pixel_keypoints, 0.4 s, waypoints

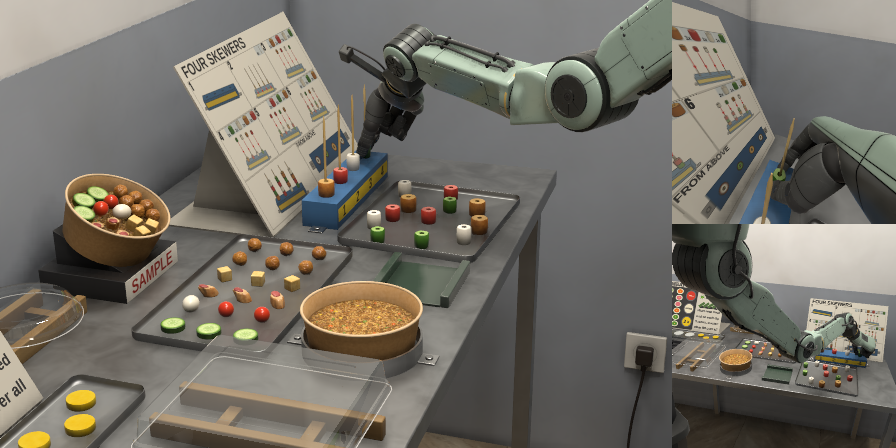R 56 -137 1936, -38 79 48, 35 -36 87, 7, tips 22 37 149, 22 72 150, 8 54 76, -14 52 68. Base. Camera 672, -2 -93 -38

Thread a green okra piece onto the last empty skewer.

R559296500528387499534378501t500499500i501501500m500499501r500499501
